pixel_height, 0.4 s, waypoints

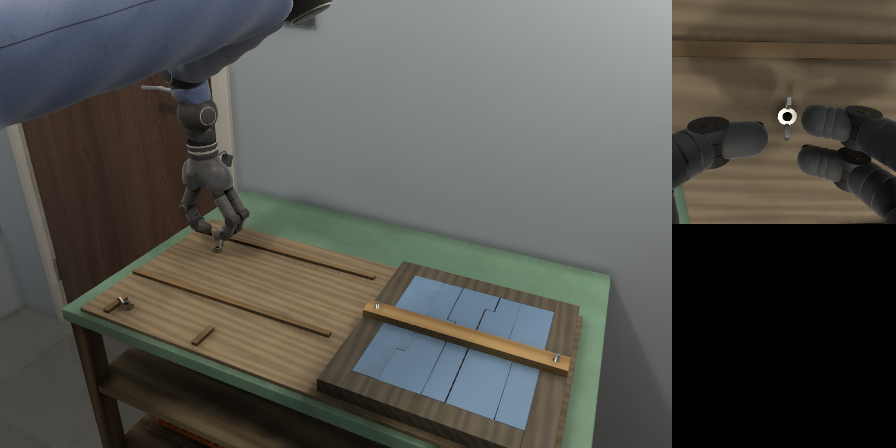R -251 596 1066, 4 100 -2, 88 -5 -48, 20, tips 0 -22 159, 15 20 160, -15 21 160. Base. Camera 648, 1 47 88, 100 -1 0

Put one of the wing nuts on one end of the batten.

R216250011500500500499t500500499i500500500m500500500 B500500500
